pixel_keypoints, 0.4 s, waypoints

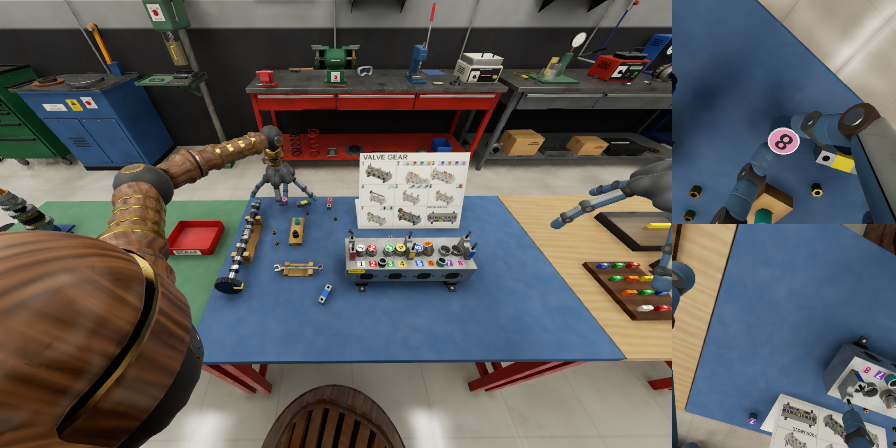R 640 25 515, 0 70 72, -94 -25 24, 195, tips 0 -110 179, 146 0 157, 0 109 179, -146 0 157. L -232 -112 1005, 0 69 72, 7 -72 69, 25, tips 0 23 178, 140 0 162, 0 -22 178, -140 0 163. Base. Head 20 46. Camera 692, 0 -69 -72

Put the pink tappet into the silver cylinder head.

R833453498838534499721497499t500500500i500500500r500500500 L455413436460446437457453446t500494497i488500508m500509496r511500508 B500500499
